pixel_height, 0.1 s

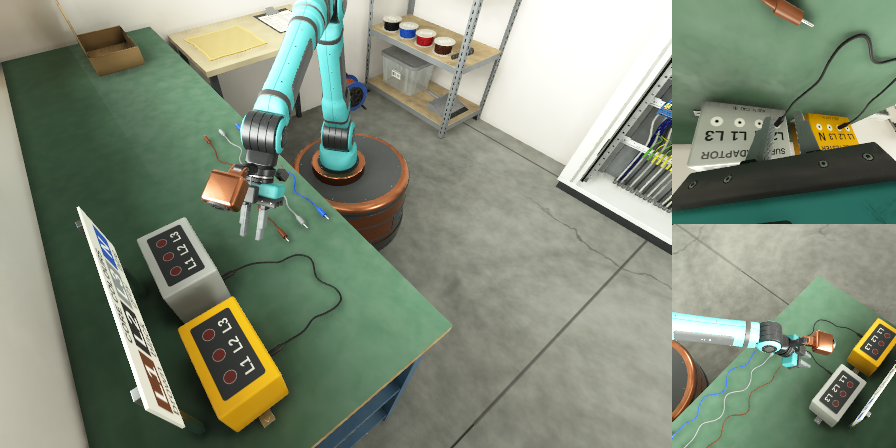R -198 603 481, -19 80 -57, 95 1 -31, 28. Camera 695, -1 77 64, 100 1 0

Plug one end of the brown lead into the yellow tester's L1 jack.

R257222086500465499500
